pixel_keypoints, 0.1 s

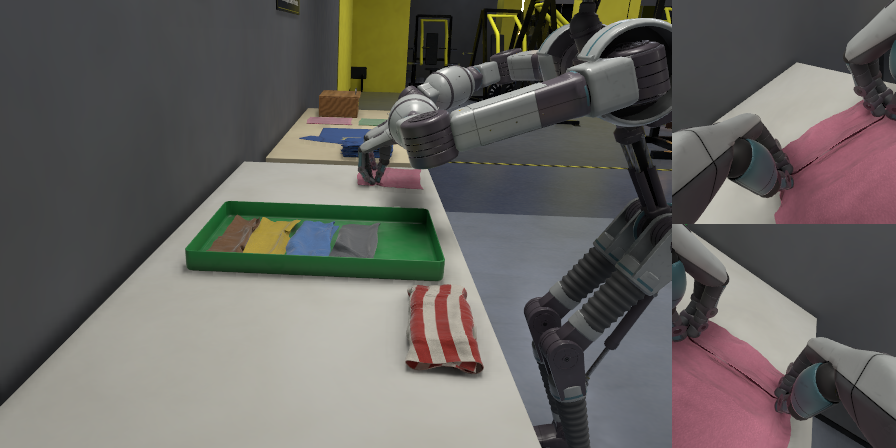R 146 -209 2038, -2 95 32, -100 -4 6, 0, tips 21 48 154, 30 65 155, 6 62 155. L 121 -147 1850, -2 95 32, 99 6 -13, 0, tips 22 -47 154, 30 -65 155, 6 -61 155. Base. Camera 465, 2 -95 -32

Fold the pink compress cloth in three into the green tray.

R541359500543410500537409500t502522492i499486495m500494497 L538374500539430499533429499t502478492i500514494m501507497 B500500500
